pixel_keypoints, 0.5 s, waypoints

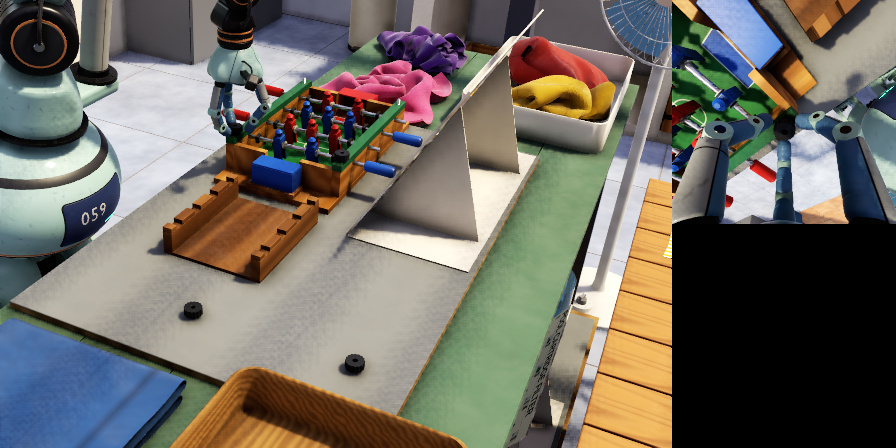R -179 -177 1471, -6 85 53, -99 -11 6, 32, tips 0 -24 146, 20 12 146, -21 12 146. Base. Camera 726, 6 -85 -52

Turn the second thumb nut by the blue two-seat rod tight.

R399255501411353500388348500t500507500i495497500m506496500 B500500500
